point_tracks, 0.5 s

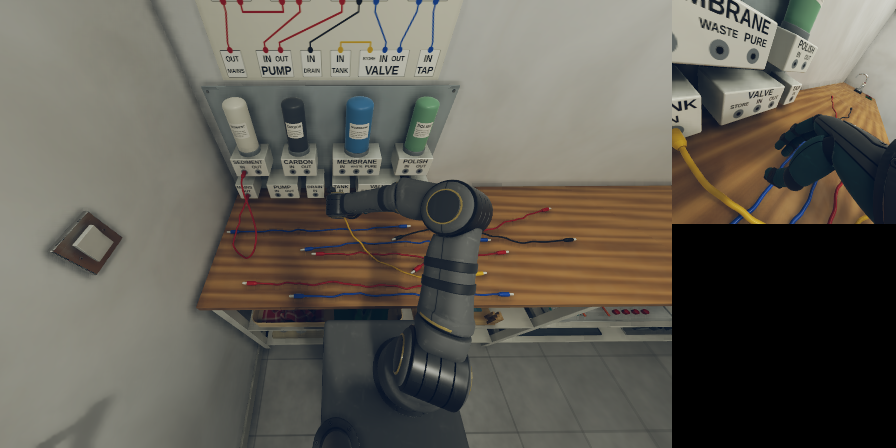R 88 -43 816, -6 27 96, 94 -30 15, 26, tips 13 20 104, 20 59 105, 6 59 105. Base. Head 0 52. Camera 1536, 0 -61 -79
0: (365.7, 198.8, 0.700)
1: (353.4, 212.9, 0.812)
2: (365.1, 209.2, 0.819)
3: (0.013, 0.020, 0.104)
4: (0.020, 0.059, 0.105)
5: (0.006, 0.059, 0.105)
base: (0.000, 0.000, 0.000)
head: (-0.001, 0.909)

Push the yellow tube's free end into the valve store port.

0: (400.1, 209.6, 0.677)
1: (386.9, 228.6, 0.783)
2: (396.1, 220.6, 0.794)
4: (0.020, 0.059, 0.106)
